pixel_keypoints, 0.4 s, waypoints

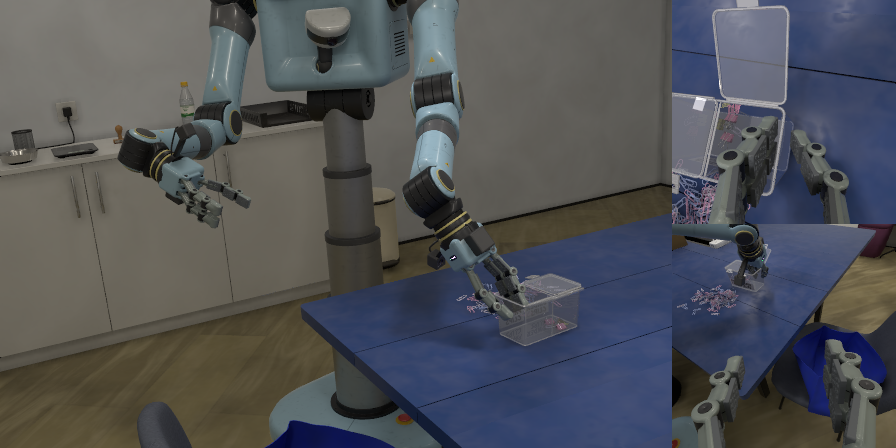R -185 -27 1347, 80 49 -35, -52 29 -80, 70. L 280 137 1210, 57 82 -7, -75 47 -47, 13. Camera 548, -9 -96 -28

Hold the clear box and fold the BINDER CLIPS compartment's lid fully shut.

R346429500411466500379487500 L629506494663611491681588496
